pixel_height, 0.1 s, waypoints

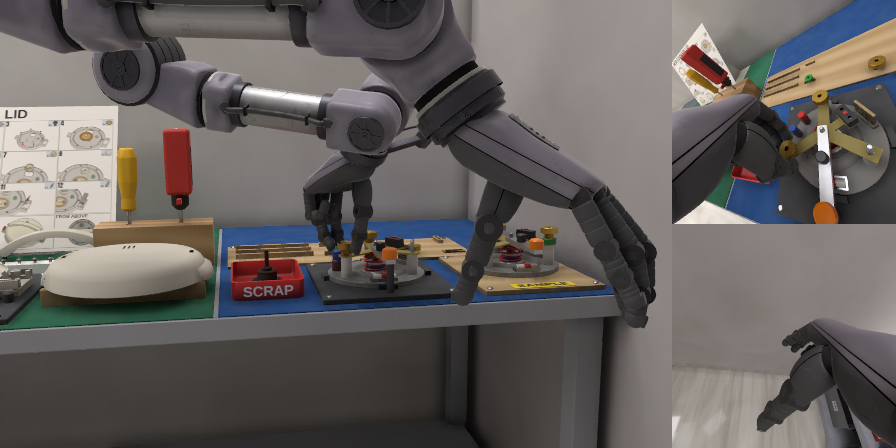R 151 140 492, 0 100 0, 95 0 -30, 96, tips 15 -12 123, 26 105 124, 5 106 125, -16 106 122, -40 102 103. L 11 193 972, 1 100 0, 62 0 -79, 28, tips 15 -25 125, 22 -68 125, 5 -68 126, -11 -40 66, -27 -38 59. Base. Camera 253, 0 17 99, 100 1 0

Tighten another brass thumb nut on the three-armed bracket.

R543294113 L345241060500501500501t500500500i500500500m500500500r500500500l500499500 B500500500
